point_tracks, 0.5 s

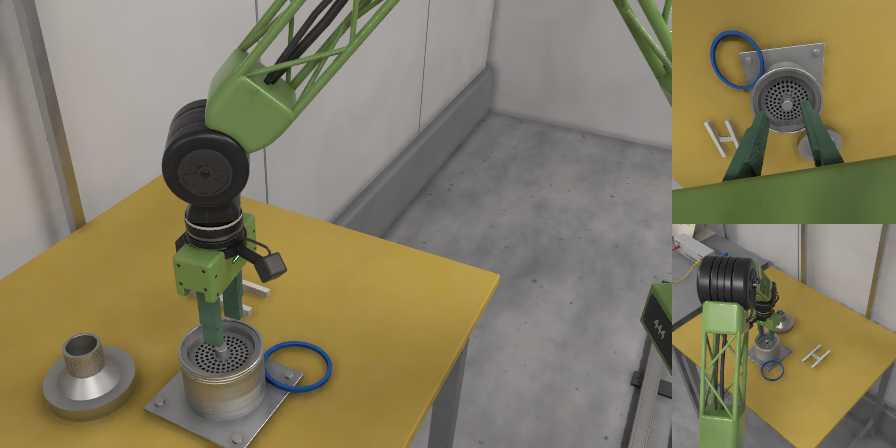R -137 128 850, -2 84 54, -34 51 -79, 41. Camera 692, 1 -83 -55
0: (215.8, 247.3, 0.785)
1: (234.5, 312.4, 0.875)
2: (211.2, 343.7, 0.826)

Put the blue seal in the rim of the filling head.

0: (260.0, 222.4, 0.796)
1: (263.8, 275.4, 0.912)
2: (255.3, 338.1, 0.806)
